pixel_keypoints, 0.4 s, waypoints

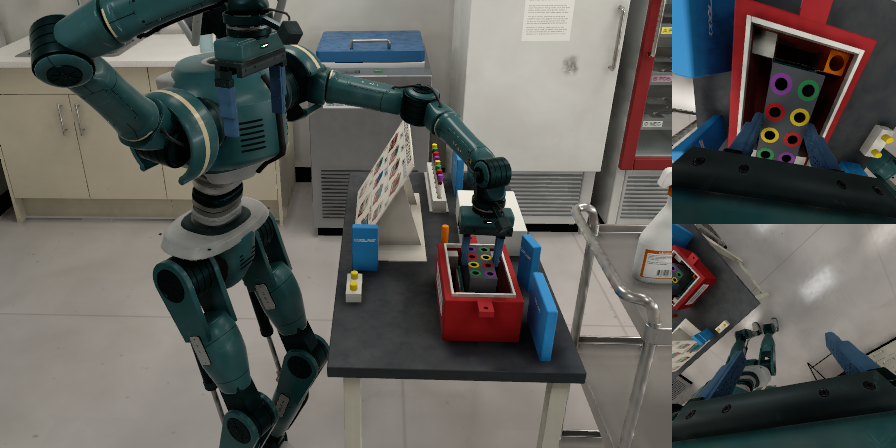R -119 -161 988, 2 89 46, -48 41 -77, 110. L 318 79 1460, -2 88 47, -100 -5 5, 56. Base. Camera 880, -2 -89 -46

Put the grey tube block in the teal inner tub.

R413216500 L644481505624553504655554504
